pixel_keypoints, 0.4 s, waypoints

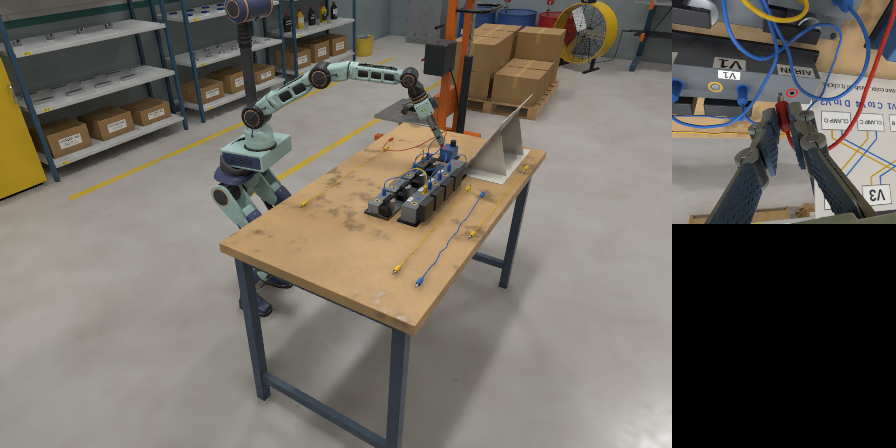R 425 -349 1972, 50 77 40, 14 -52 84, 13. Base. Camera 944, -2 -85 -53

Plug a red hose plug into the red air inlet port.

R599354523615388517616385511
